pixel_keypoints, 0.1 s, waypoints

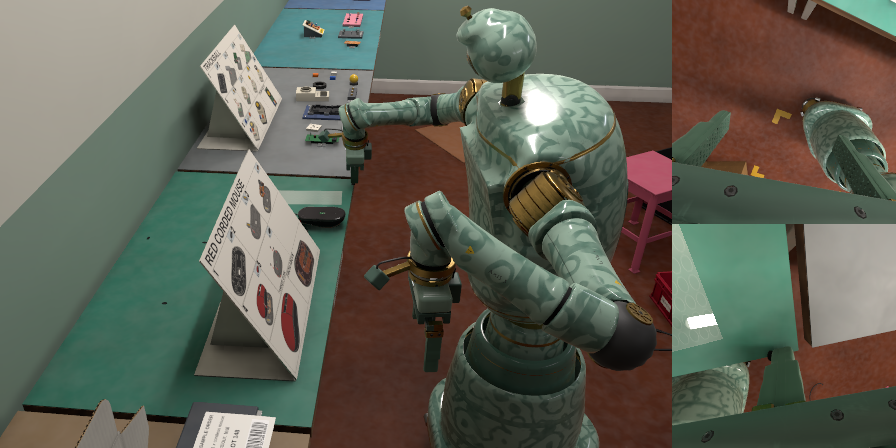R 52 -127 1866, 1 72 69, 0 -69 72, 0. L 138 176 1042, 1 85 53, -4 -53 84, 110. Base. Camera 903, -1 -85 -53

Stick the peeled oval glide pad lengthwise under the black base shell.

R521375502519435495520429496 L591574500580626500593711500 B500500500
